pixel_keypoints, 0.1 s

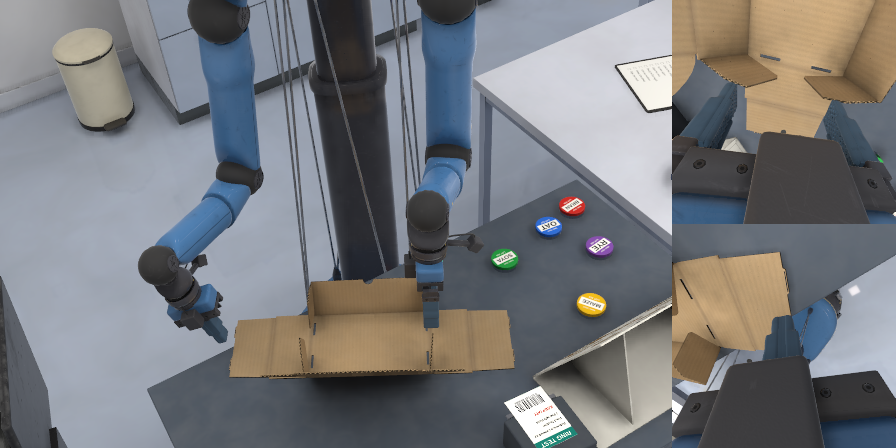R -234 223 1751, 44 65 62, -90 29 33, 0. L 182 153 1670, 9 79 61, 5 -61 79, 94. Base. Camera 1412, -11 -71 -69

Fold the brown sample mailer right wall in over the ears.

R351606511390655508379661510 L591552502591592503594653504 B500500500
